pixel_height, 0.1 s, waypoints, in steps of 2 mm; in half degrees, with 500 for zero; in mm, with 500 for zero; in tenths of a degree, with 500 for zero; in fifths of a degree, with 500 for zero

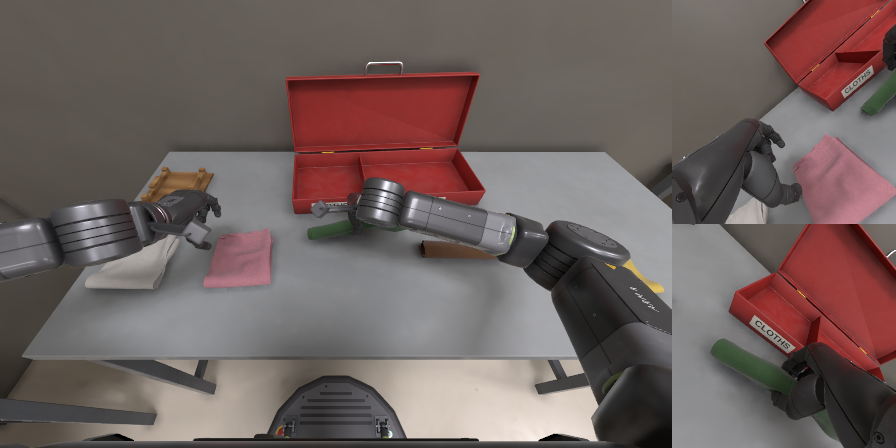R 49 492 399, 0 100 2, -10 -2 100, 20, tips 17 32 124, 20 69 126, 4 66 125, -12 63 121, -27 64 110. L -258 407 326, 2 98 21, -6 21 -98, 40, tips 15 -9 124, 15 -84 125, 6 -44 74, -10 -40 66, -21 -39 59. Base. Head 0 49. Camera 1398, 0 77 64, 100 0 0

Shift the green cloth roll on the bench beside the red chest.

R354225454501500500485t501522492i500483495m500495498r500499499l500499500 L211227495500500500501t500500500i500500500m500501499r500500499l500500500 B501499500
